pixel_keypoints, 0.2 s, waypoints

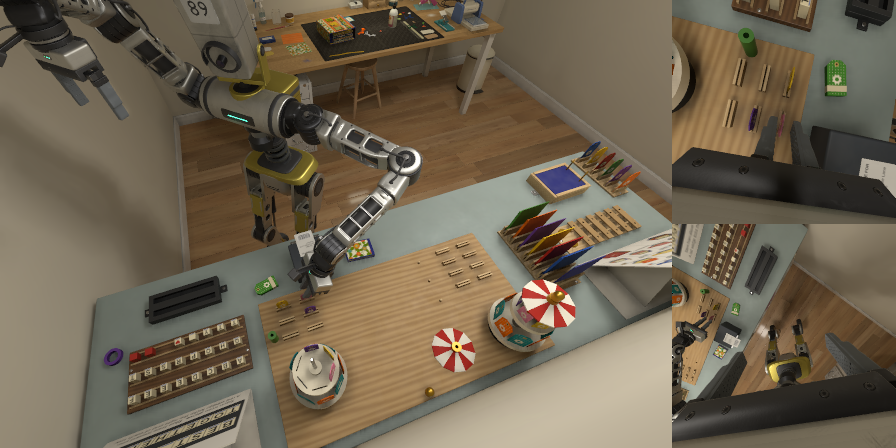R -485 -244 619, 2 58 82, -90 -35 27, 110. L -90 196 891, -38 64 67, -34 -77 55, 20. Base. Camera 921, -2 -58 -82

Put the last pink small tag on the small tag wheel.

R220229500 L483568513468591513471609513 B501500500
